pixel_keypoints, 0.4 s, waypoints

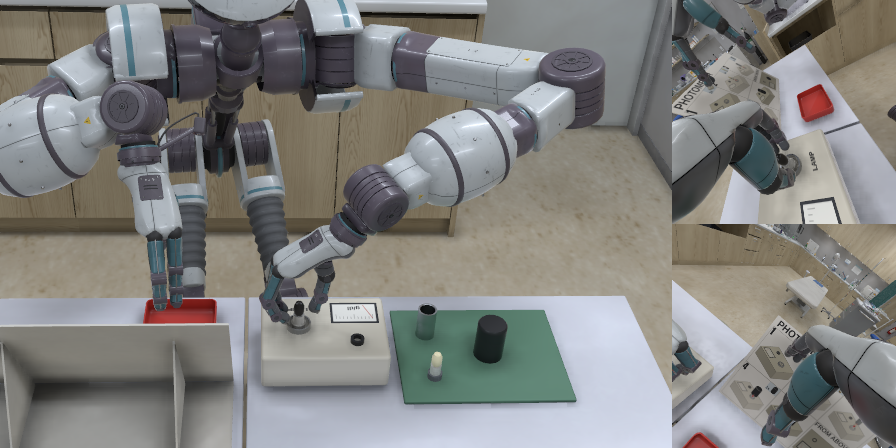R -267 70 1519, -5 81 58, 25 57 -78, 119, tips 21 -14 152, 30 130 154, 6 130 155. L -64 141 1675, -5 81 58, 95 -13 27, 35, tips 21 -30 153, 29 -84 154, 6 -87 154. Camera 1935, 5 -81 -58

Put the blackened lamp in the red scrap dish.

R325471500 L464538500474618499449623501t500495501i500505500m500505501
